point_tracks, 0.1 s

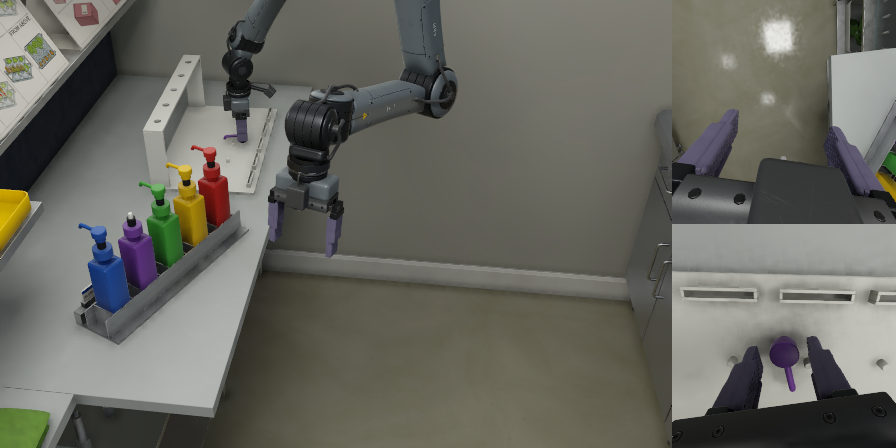R -270 -264 2263, -1 80 60, 13 59 -79, 48. L -55 27 1341, -8 88 46, -92 -25 32, 94. Base. Camera 1183, 1 -80 -60
0: (238.4, 93.4, 2.192)
1: (240.5, 125.2, 2.290)
2: (241.5, 137.1, 2.236)
10: (306.8, 174.5, 1.286)
11: (272.5, 230.5, 1.359)
12: (333.1, 247.6, 1.323)
base: (0.000, 0.000, 0.000)

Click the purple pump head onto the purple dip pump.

0: (238.5, 95.7, 2.196)
1: (240.6, 127.3, 2.295)
2: (241.6, 139.3, 2.240)
10: (306.9, 174.5, 1.286)
11: (272.6, 230.5, 1.359)
12: (333.1, 247.6, 1.323)
